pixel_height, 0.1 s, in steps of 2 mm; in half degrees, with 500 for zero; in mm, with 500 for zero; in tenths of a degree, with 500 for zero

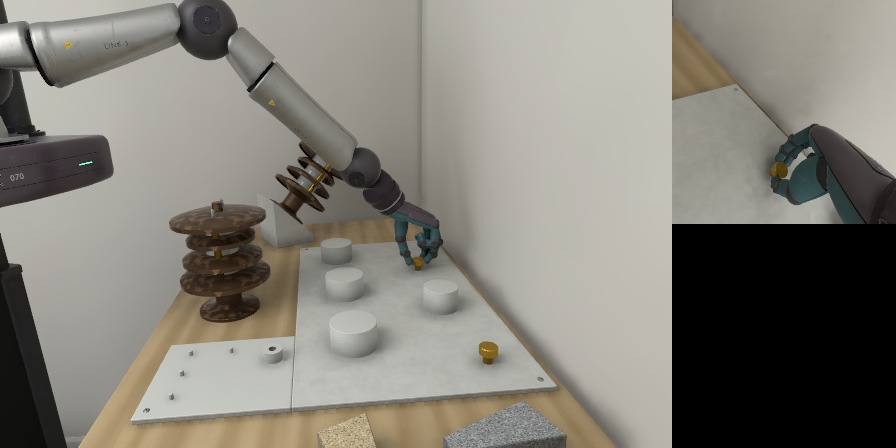R 153 342 884, 5 100 1, 96 -5 28, 20, tips 15 29 125, 24 63 125, 6 64 125, -10 40 66, -21 40 59. Base. Camera 1197, -1 28 96, 100 5 0

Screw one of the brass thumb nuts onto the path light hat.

R416256428500500500485t501509497i500497500m500496498r500500498l500500499 B500500500
